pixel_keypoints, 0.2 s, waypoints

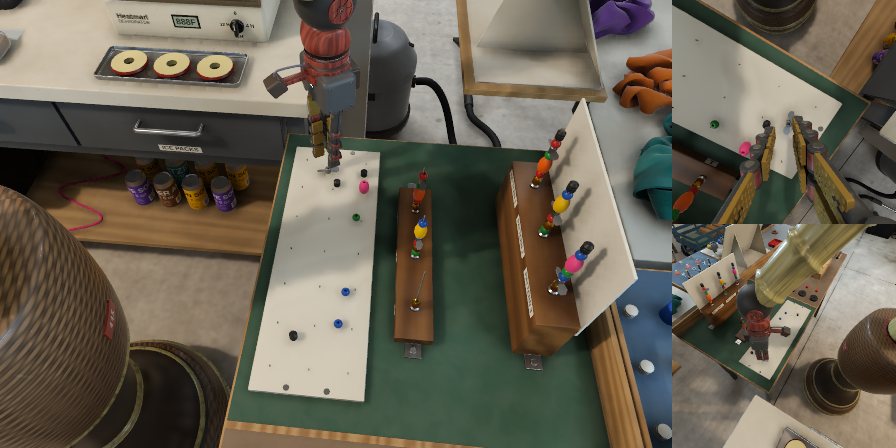R -12 -126 823, 1 58 82, -44 -73 52, 22. Camera 665, -1 -57 -82

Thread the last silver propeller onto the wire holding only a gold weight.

R489305506497399507486376506
